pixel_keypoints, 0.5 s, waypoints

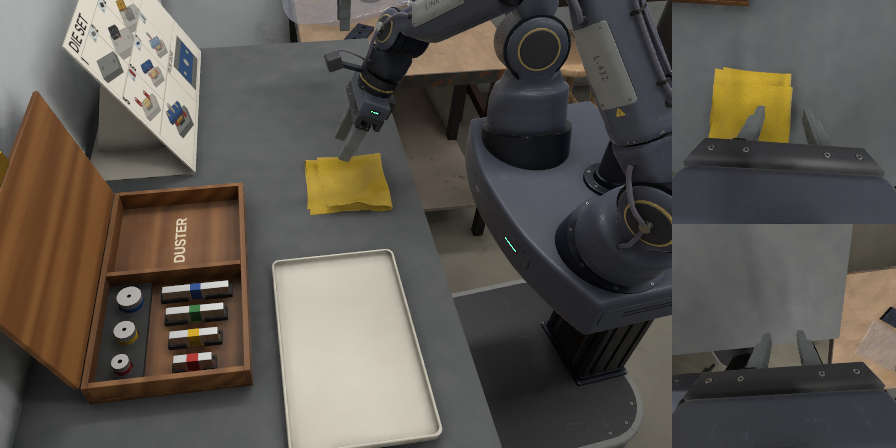R 16 -422 1251, -1 70 72, -10 -72 69, 36. L 14 -143 1082, -41 69 59, -11 -68 72, 54. Base. Camera 725, 1 -70 -72

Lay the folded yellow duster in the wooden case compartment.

R507122500 L535323519 B500500500
